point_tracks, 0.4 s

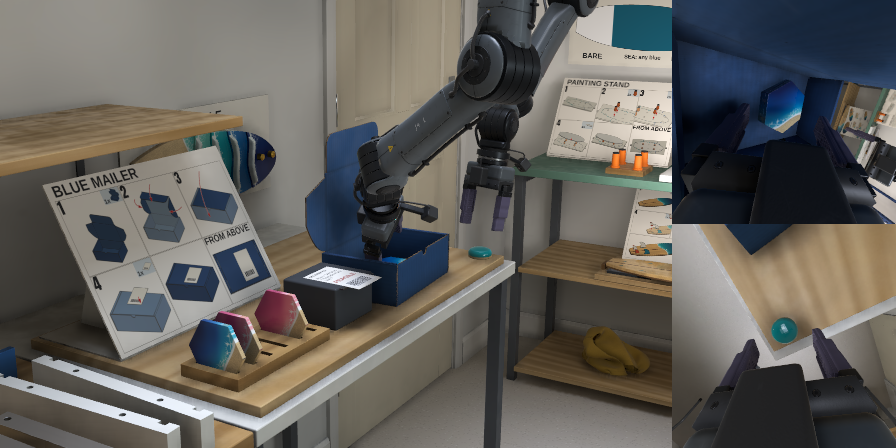R 309 -5 1962, -15 98 12, -65 -19 74, 78. L 94 45 1784, 8 57 82, 39 -77 50, 94. Base. Camera 589, -1 -97 -25
0: (490.4, 164.6, 1.948)
1: (498.7, 224.9, 1.926)
2: (463.4, 216.4, 1.998)
10: (381.5, 210.1, 1.686)
11: (394.4, 223.5, 1.813)
12: (372.9, 269.9, 1.756)
base: (0.000, 0.000, 0.000)

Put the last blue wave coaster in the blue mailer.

10: (373.3, 181.5, 1.639)
11: (384.9, 202.3, 1.760)
12: (366.1, 240.7, 1.711)
